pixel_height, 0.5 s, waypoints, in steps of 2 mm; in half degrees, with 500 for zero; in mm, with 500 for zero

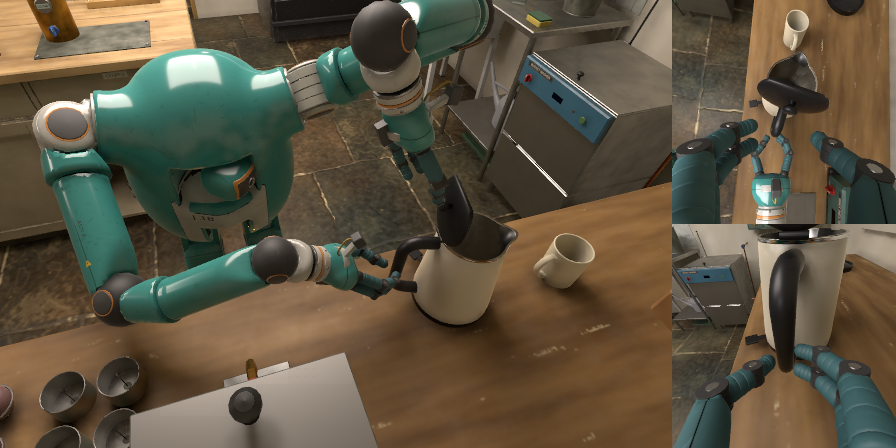R 110 635 450, 82 50 28, 32 1 -95, 19, tips 0 -18 145, 12 20 147, -12 17 146. L 145 419 462, 38 93 1, 33 -12 -94, 57, tips 0 38 146, 12 -36 147, -12 -36 147. Camera 1622, 2 75 66, 100 -3 0

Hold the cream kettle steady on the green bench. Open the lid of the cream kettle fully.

R345252524500500500547t500476500i500522499m500523500 L396132627500499517502t500501500i500499500m500499500
